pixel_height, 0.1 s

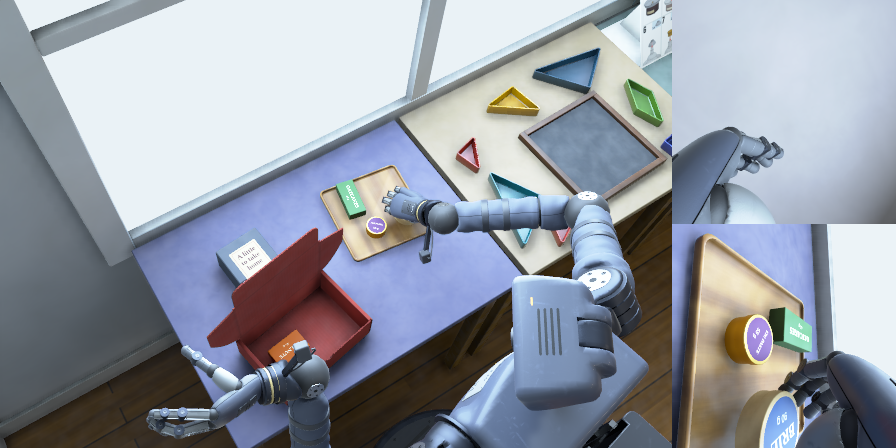R 228 1542 909, 22 83 52, -94 5 33, 66, tips 15 5 125, 21 87 125, 4 86 125, -13 80 121, -27 82 109. L -223 1057 305, -94 -17 31, 27 22 94, 96, tips 15 12 123, 21 -106 124, 4 -106 125, -13 -107 122, -28 -104 102. Base. Camera 1603, 2 87 49, 100 -3 0

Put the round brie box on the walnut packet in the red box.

R404211094500494500485t500511500i500493500m500495499r500500500l500500500 L172383546 B500500500
